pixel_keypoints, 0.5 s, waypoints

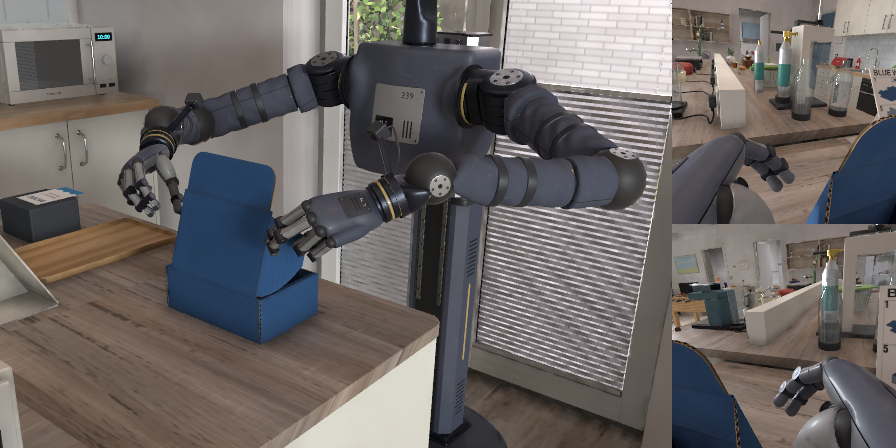R -282 -29 1155, 44 84 -31, -56 -1 -83, 39, tips 15 20 124, 24 74 125, 6 74 125, -10 40 66, -22 39 60. L -68 28 1002, -67 55 50, 61 3 79, 39, tips 15 -20 125, 23 -74 125, 6 -74 125, -10 -40 66, -21 -39 60. Base. Camera 1379, 2 -95 -32

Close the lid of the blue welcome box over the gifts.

R331383492366479496345468487t501500500i500500500m501500500r500500500l501500499 L494437544456517535424501540t500501499i500500500m500501500r500500499l500500500 B500500500
